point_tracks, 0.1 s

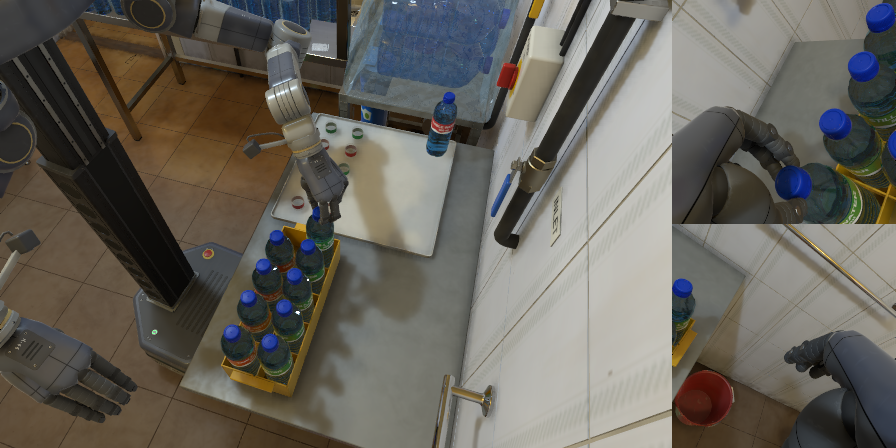R -342 210 632, 0 56 83, 92 33 -23, 96, tips 15 -12 123, 21 106 124, 4 106 125, -13 107 122, -28 104 102. L -32 -26 939, 0 56 83, -59 -67 45, 21, tips 16 -28 124, 25 -65 126, 7 -63 125, -10 -43 56, -22 -42 51. Base. Camera 995, -1 -56 -83
0: (46.5, 343.1, 0.532)
1: (60.4, 355.4, 0.645)
2: (125.7, 388.8, 0.618)
3: (0.015, -0.012, 0.123)
4: (0.021, 0.106, 0.124)
5: (0.004, 0.106, 0.125)
6: (-0.013, 0.107, 0.122)
7: (-0.028, 0.104, 0.102)
10: (317.5, 173.6, 0.840)
11: (314.1, 204.4, 0.948)
12: (325.2, 217.3, 0.930)
13: (0.016, -0.028, 0.124)
14: (0.025, -0.065, 0.126)
15: (0.007, -0.063, 0.125)
16: (-0.010, -0.043, 0.056)
17: (-0.022, -0.042, 0.051)
base: (0.000, 0.000, 0.000)

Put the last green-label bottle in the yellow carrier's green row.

0: (46.0, 342.7, 0.532)
1: (60.1, 355.1, 0.644)
2: (125.3, 388.5, 0.618)
10: (317.7, 179.0, 0.853)
11: (316.5, 211.2, 0.958)
12: (323.3, 219.1, 0.947)
13: (0.017, -0.055, 0.114)
14: (0.021, -0.048, 0.120)
15: (0.006, -0.052, 0.120)
16: (-0.010, -0.044, 0.056)
